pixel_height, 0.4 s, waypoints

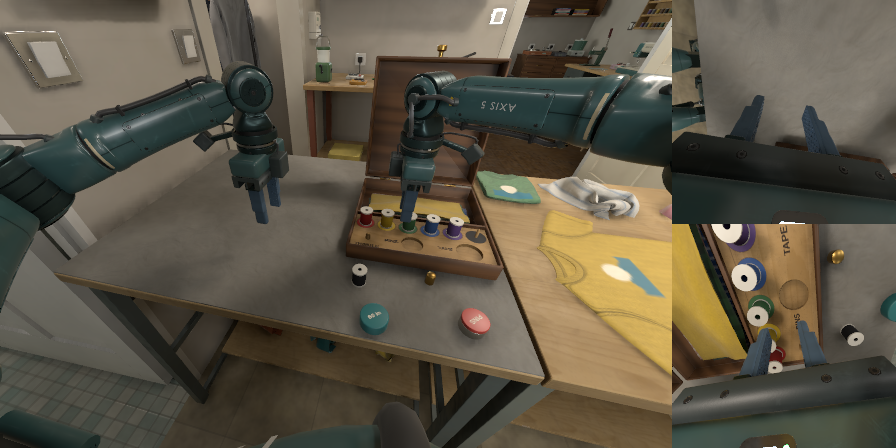R 140 291 421, -1 100 0, -18 0 -98, 33. L -130 279 407, -1 100 0, 22 0 98, 49. Base. Head 12 38. Camera 394, 0 61 79, 100 0 0

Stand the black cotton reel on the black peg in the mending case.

R382229098500492500503 L268207115500500500500 B500500500
